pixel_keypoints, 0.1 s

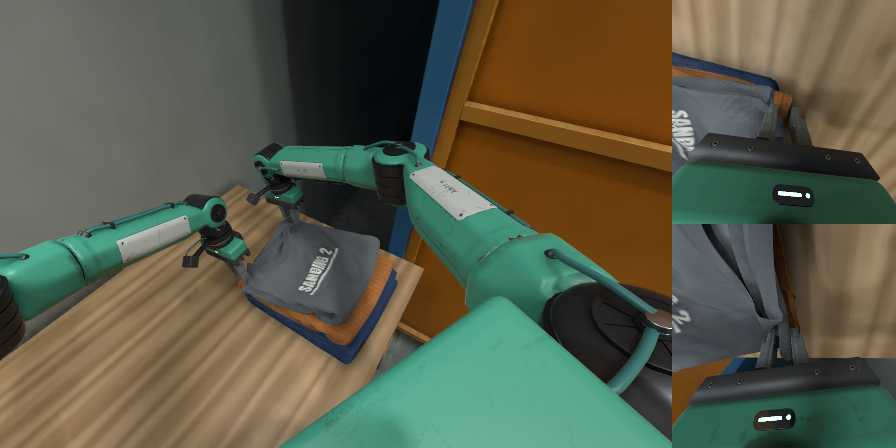R -132 -9 899, 17 75 64, -84 -23 49, 20. L -250 130 770, 17 76 63, -84 -22 49, 19. Base. Head -32 46. Camera 1522, 0 -69 -72

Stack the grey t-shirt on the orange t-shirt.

R444440486458490493450486487 L384516484396562488406570490 B500500500
